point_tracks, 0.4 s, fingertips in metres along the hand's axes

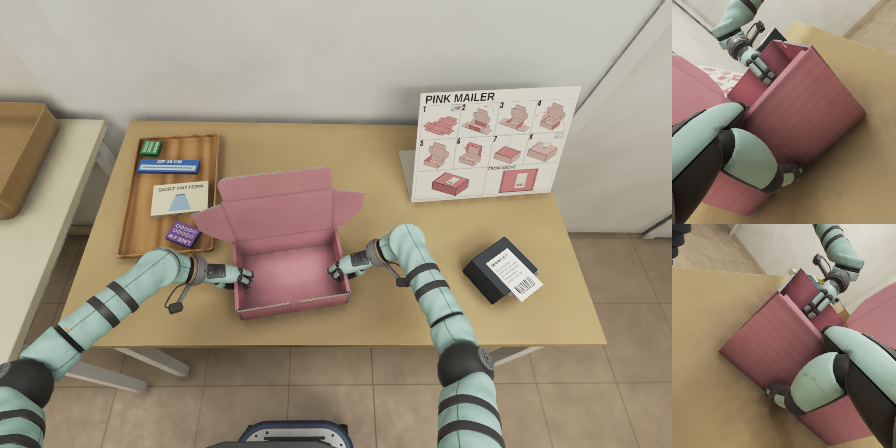R 16 134 936, -26 49 83, -96 -2 -28, 7, tips 13 31 102, 17 48 103, 4 52 103. L -233 151 914, 19 45 87, -96 27 7, 11, tips 12 -28 103, 17 -52 104, 3 -53 104. Base. Camera 897, 4 -49 -87
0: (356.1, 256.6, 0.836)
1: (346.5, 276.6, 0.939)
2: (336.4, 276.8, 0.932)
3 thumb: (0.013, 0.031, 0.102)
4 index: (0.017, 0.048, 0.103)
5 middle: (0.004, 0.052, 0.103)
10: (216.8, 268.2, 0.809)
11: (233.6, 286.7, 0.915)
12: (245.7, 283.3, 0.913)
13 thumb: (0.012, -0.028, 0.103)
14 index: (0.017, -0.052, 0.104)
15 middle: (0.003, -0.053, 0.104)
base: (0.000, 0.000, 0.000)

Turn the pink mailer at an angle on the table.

0: (354.7, 259.2, 0.845)
1: (344.8, 279.0, 0.948)
2: (337.2, 279.3, 0.942)
3 thumb: (0.014, 0.040, 0.099)
4 index: (0.017, 0.045, 0.102)
5 middle: (0.004, 0.053, 0.103)
10: (218.3, 268.1, 0.813)
11: (233.5, 286.8, 0.919)
12: (246.5, 283.3, 0.918)
13 thumb: (0.013, -0.024, 0.105)
14 index: (0.017, -0.051, 0.105)
15 middle: (0.004, -0.050, 0.105)
